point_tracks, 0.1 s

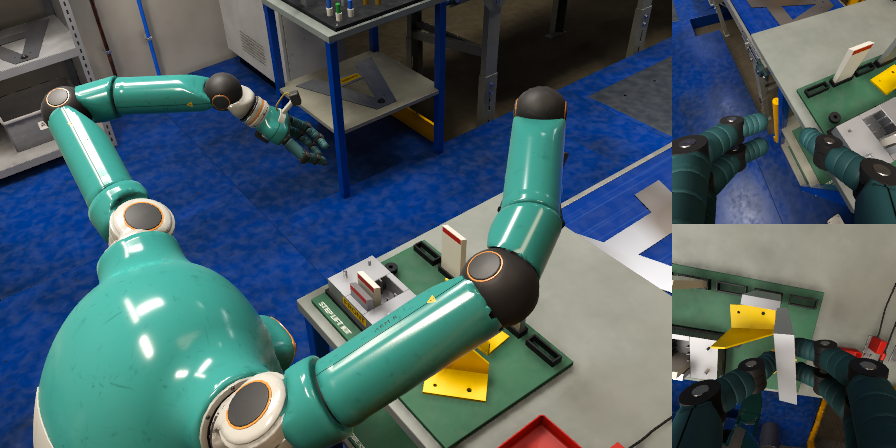R 312 21 1117, 10 77 63, 72 38 -58, 7, tips 0 -12 145, 12 13 146, -12 13 146. L -34 -145 1409, 77 45 46, 8 64 -77, 25, tips 0 22 145, 12 -21 146, -12 -21 146. Base. Camera 1038, -8 -76 -64
0: (532.6, 176.4, 1.041)
1: (519.3, 232.9, 1.125)
2: (534.2, 239.5, 1.109)
3: (0.000, -0.012, 0.145)
4: (0.012, 0.013, 0.146)
5: (-0.012, 0.013, 0.146)
10: (271.0, 122.1, 1.355)
11: (319.0, 158.7, 1.392)
12: (317.7, 146.3, 1.427)
13: (0.000, 0.022, 0.145)
14: (0.012, -0.021, 0.146)
15: (-0.012, -0.021, 0.146)
base: (0.000, 0.000, 0.000)

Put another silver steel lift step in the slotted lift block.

0: (511.9, 172.7, 1.057)
1: (503.3, 229.0, 1.139)
2: (511.5, 235.3, 1.125)
3: (0.000, 0.017, 0.127)
4: (0.012, -0.010, 0.135)
5: (-0.012, -0.010, 0.135)
10: (270.8, 122.2, 1.355)
11: (318.8, 158.8, 1.392)
12: (317.5, 146.3, 1.427)
14: (0.012, -0.021, 0.147)
